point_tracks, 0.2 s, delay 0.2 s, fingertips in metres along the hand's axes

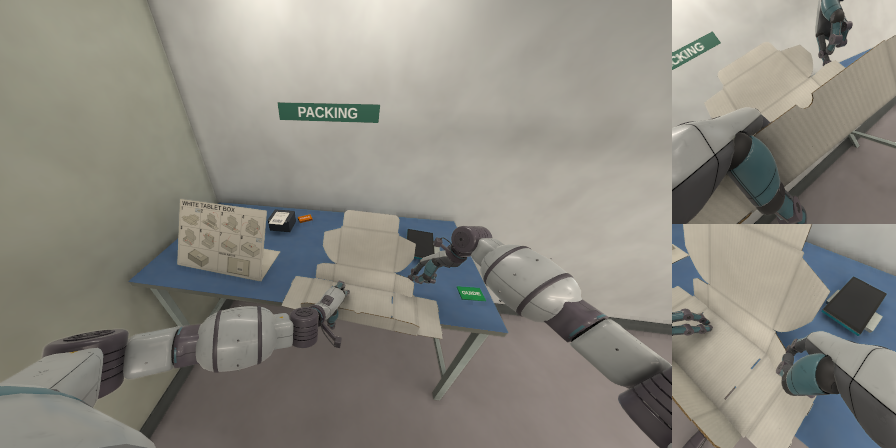R 313 238 803, -29 95 8, -9 -11 99, 0, tips 44 96 117, 39 137 149, 7 50 80. L 10 322 857, 16 55 82, -38 80 -46, 117, tips 22 7 152, 30 -129 154, 6 -132 154. Base. Head 17 36. Camera 1551, 0 -82 -58
0: (432.9, 258.0, 0.794)
1: (423.5, 290.6, 0.793)
2: (420.8, 288.4, 0.813)
3 thumb: (0.044, 0.096, 0.117)
4 index: (0.039, 0.137, 0.149)
5 middle: (0.007, 0.050, 0.080)
10: (332.2, 298.7, 0.759)
11: (330.6, 325.3, 0.826)
12: (344.2, 290.4, 0.889)
13 thumb: (0.022, 0.007, 0.152)
14 index: (0.030, -0.129, 0.154)
15 middle: (0.006, -0.132, 0.154)
base: (0.000, 0.000, 0.000)
head: (0.289, 0.620)

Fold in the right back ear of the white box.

0: (419.8, 266.4, 0.748)
1: (408.7, 298.5, 0.769)
2: (406.6, 295.1, 0.789)
3 thumb: (0.044, 0.095, 0.117)
4 index: (0.040, 0.136, 0.149)
10: (332.7, 298.7, 0.768)
11: (330.6, 326.1, 0.830)
12: (344.0, 292.3, 0.898)
13 thumb: (0.023, 0.007, 0.153)
14 index: (0.032, -0.132, 0.152)
15 middle: (0.005, -0.125, 0.155)
